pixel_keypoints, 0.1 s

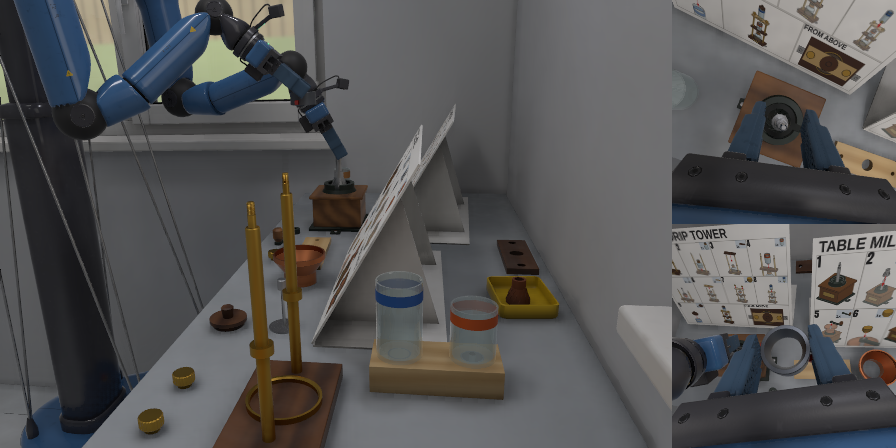R -70 -279 1156, 77 60 19, 2 28 -96, 52. L 9 -175 1344, 50 82 28, 6 29 -96, 40. Base. Camera 397, -3 -96 -28

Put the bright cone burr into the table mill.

R419240500466296496465299504 L476309495502378495501372495 B500500500
